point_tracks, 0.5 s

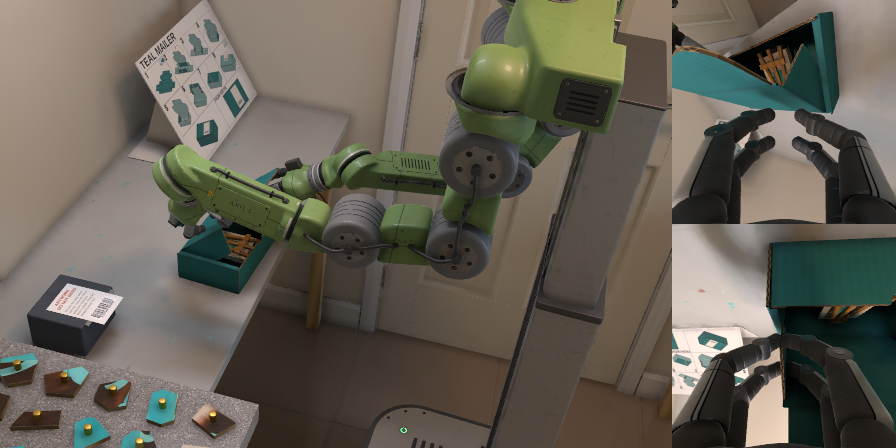R -165 -64 1766, -82 20 54, -35 57 -75, 0, tips 19 -8 143, 18 5 143, -18 6 143, -18 -7 143. L -266 -17 1607, -3 27 96, -61 75 -23, 21, tips 19 19 146, 18 -18 146, -18 -18 146, -18 18 146. Base. Camera 1135, 7 -79 -61
0: (302.9, 180.6, 1.701)
1: (260.4, 190.9, 1.773)
2: (256.6, 195.8, 1.758)
3: (0.019, -0.008, 0.143)
4: (0.018, 0.005, 0.143)
5: (-0.018, 0.006, 0.143)
6: (-0.018, -0.007, 0.143)
10: (191.0, 195.9, 1.491)
11: (192.7, 222.1, 1.602)
12: (206.1, 206.5, 1.612)
13: (0.019, 0.019, 0.146)
14: (0.018, -0.018, 0.146)
15: (-0.018, -0.018, 0.146)
16: (-0.018, 0.018, 0.146)
base: (0.000, 0.000, 0.000)

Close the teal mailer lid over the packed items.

0: (302.8, 180.8, 1.702)
1: (260.3, 191.0, 1.774)
2: (256.4, 196.0, 1.759)
3: (0.019, 0.008, 0.135)
4: (0.018, -0.018, 0.129)
5: (-0.018, -0.019, 0.127)
6: (-0.018, 0.018, 0.128)
10: (198.0, 186.3, 1.540)
11: (205.6, 208.5, 1.655)
12: (218.8, 192.4, 1.660)
13: (0.019, 0.020, 0.146)
14: (0.018, -0.019, 0.146)
15: (-0.018, -0.020, 0.146)
16: (-0.018, 0.019, 0.146)
